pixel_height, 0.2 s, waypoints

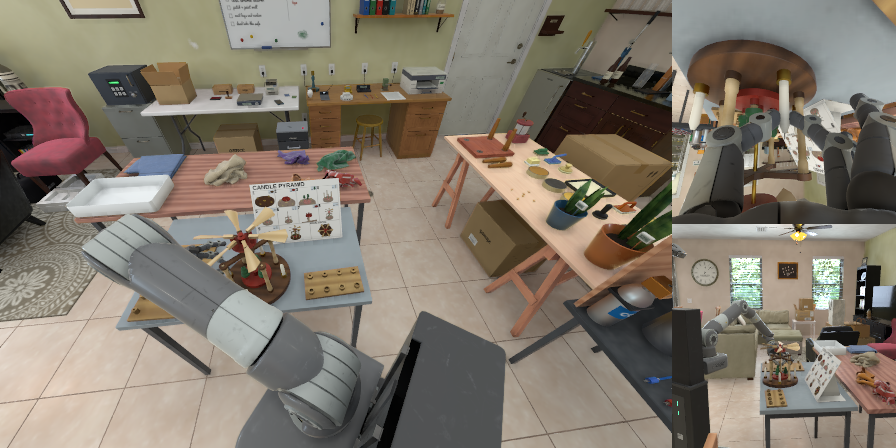R -435 760 548, 59 70 39, -51 -5 86, 7, tips 0 -16 175, 30 94 176, 0 15 177, -30 95 176. Base. Head -61 44. Camera 863, 0 70 72, 100 0 0

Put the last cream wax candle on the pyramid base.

R223267091500500500493t500523489i500500500m500463480r500500500 B500500500
